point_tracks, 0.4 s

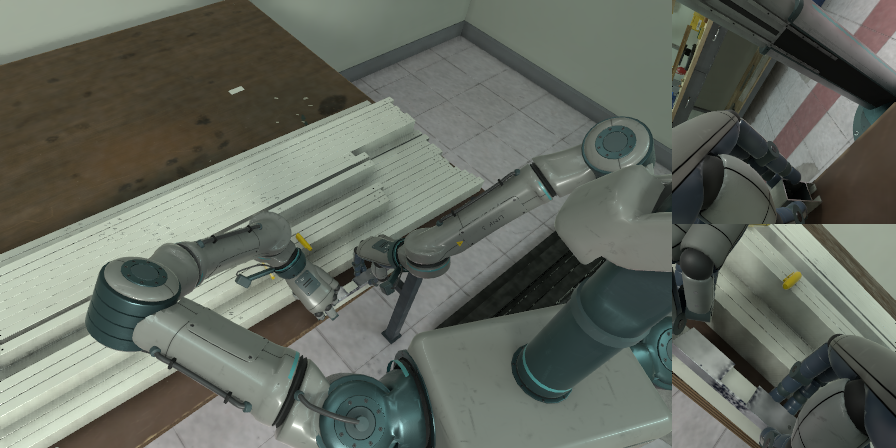R 65 112 1076, -9 61 79, -68 -62 40, 19, tips 15 30 122, 24 64 123, 6 63 123, -8 29 70, -16 30 60. L -34 177 1029, 16 41 90, -69 -60 40, 14, tips 15 -32 122, 24 -60 122, 6 -62 123, -8 -29 71, -16 -30 62. Camera 950, 9 -62 -78
0: (373.3, 242.3, 0.981)
1: (371.3, 280.3, 1.068)
2: (358.8, 268.4, 1.084)
3: (0.015, 0.030, 0.122)
4: (0.024, 0.064, 0.123)
5: (0.006, 0.063, 0.123)
6: (-0.008, 0.029, 0.070)
7: (-0.016, 0.030, 0.060)
10: (306.6, 291.4, 0.921)
11: (313.3, 302.5, 1.036)
12: (324.4, 313.5, 1.022)
13: (0.015, -0.032, 0.122)
14: (0.024, -0.060, 0.122)
15: (0.006, -0.062, 0.123)
16: (-0.008, -0.029, 0.071)
17: (-0.016, -0.030, 0.062)

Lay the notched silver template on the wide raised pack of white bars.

0: (377.4, 235.7, 0.974)
1: (372.6, 272.1, 1.064)
2: (364.8, 264.9, 1.073)
3: (0.017, 0.046, 0.116)
4: (0.023, 0.055, 0.121)
5: (0.006, 0.055, 0.120)
6: (-0.008, 0.029, 0.065)
7: (-0.016, 0.030, 0.059)
10: (306.7, 291.4, 0.921)
11: (315.6, 304.7, 1.033)
12: (322.1, 311.2, 1.025)
13: (0.017, -0.049, 0.115)
14: (0.022, -0.052, 0.121)
15: (0.006, -0.052, 0.119)
16: (-0.008, -0.028, 0.066)
17: (-0.016, -0.030, 0.059)
